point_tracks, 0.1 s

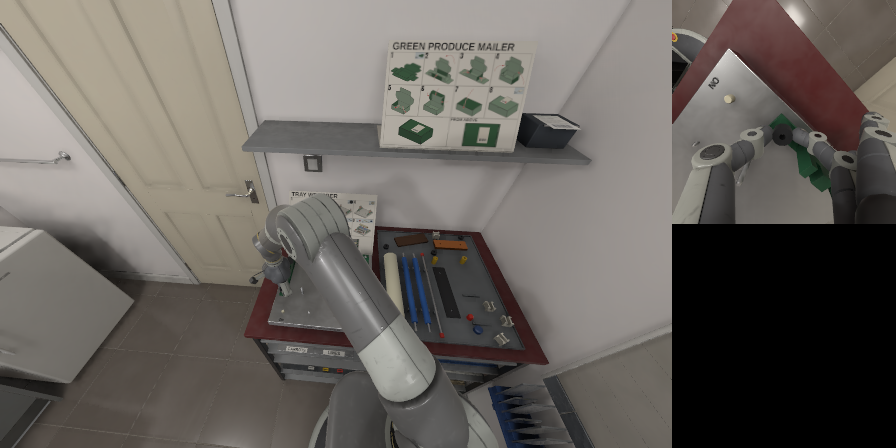R -219 261 919, 0 74 68, -59 -54 59, 24, tips 0 -26 176, 30 107 171, 0 21 177, -30 102 173. Base. Camera 892, 0 -72 -69
0: (276.3, 269.0, 0.838)
1: (283.9, 290.4, 0.906)
2: (279.1, 282.8, 0.932)
3: (0.000, -0.026, 0.176)
4: (0.030, 0.107, 0.171)
5: (0.000, 0.021, 0.177)
6: (-0.030, 0.102, 0.173)
base: (0.000, 0.000, 0.000)

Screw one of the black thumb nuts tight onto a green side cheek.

0: (275.9, 269.2, 0.837)
1: (285.1, 289.9, 0.907)
2: (277.4, 283.6, 0.929)
3: (0.000, -0.027, 0.176)
4: (0.030, 0.109, 0.170)
5: (0.000, 0.022, 0.177)
6: (-0.030, 0.106, 0.171)
